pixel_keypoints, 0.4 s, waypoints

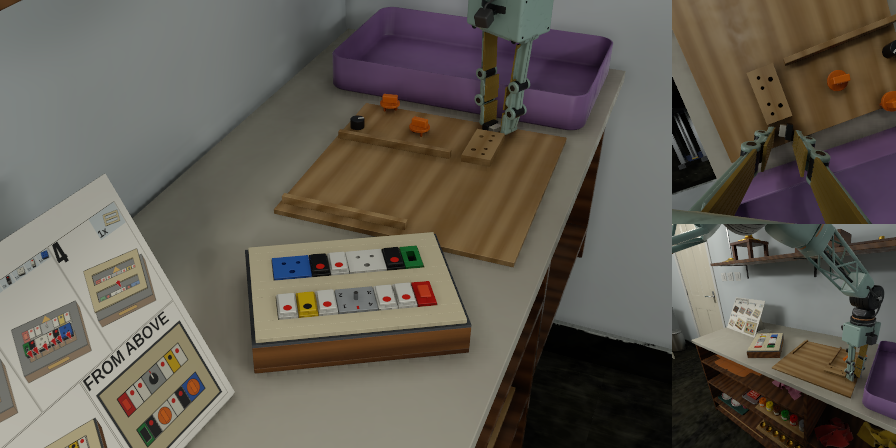R 290 -193 1569, 2 83 56, -62 -43 65, 37. Base. Camera 758, -1 -83 -56

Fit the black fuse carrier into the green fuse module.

R667243500668341505654332495 B500501500
